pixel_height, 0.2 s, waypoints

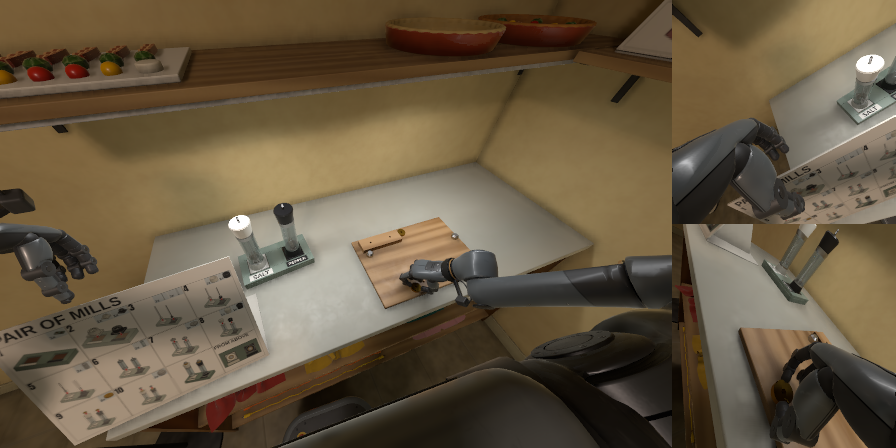R 259 669 346, 1 100 1, -84 0 54, 14, tips 17 25 107, 26 66 109, 6 44 66, -13 42 59. L -448 346 190, 18 94 -30, 50 -35 -79, 59, tips 17 -9 124, 27 -85 125, 6 -85 125, -16 -85 121. Base. Head -16 47. Camera 683, 0 73 68, 100 0 0

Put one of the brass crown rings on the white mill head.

R413280033500500500497t500502499i500496499m500500499r500500500 L074279337500500500499t500500500i500500500m500500500r500500500 B500500500
